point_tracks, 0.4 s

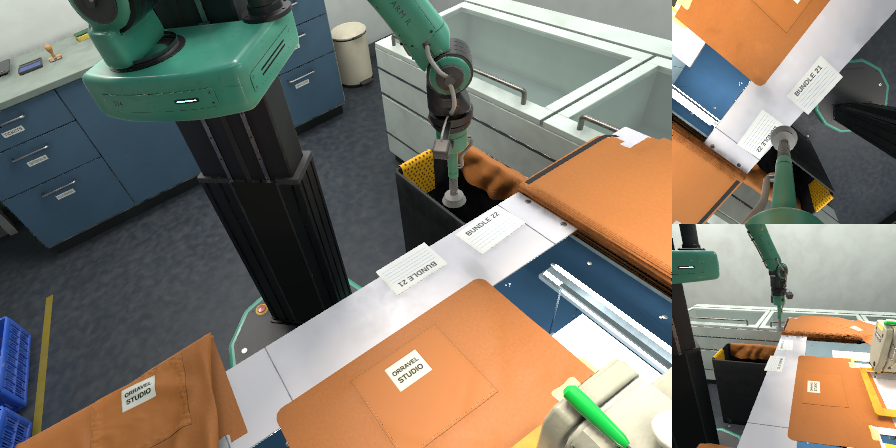R 228 -46 853, 21 70 68, -94 -4 33, 40. Camera 725, -20 -69 -69
0: (451.4, 148.5, 0.771)
1: (469.4, 199.4, 0.844)
2: (437.3, 198.9, 0.863)

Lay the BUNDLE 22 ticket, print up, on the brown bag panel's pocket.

0: (470.8, 172.4, 0.822)
1: (487.4, 218.3, 0.893)
2: (456.7, 217.7, 0.914)
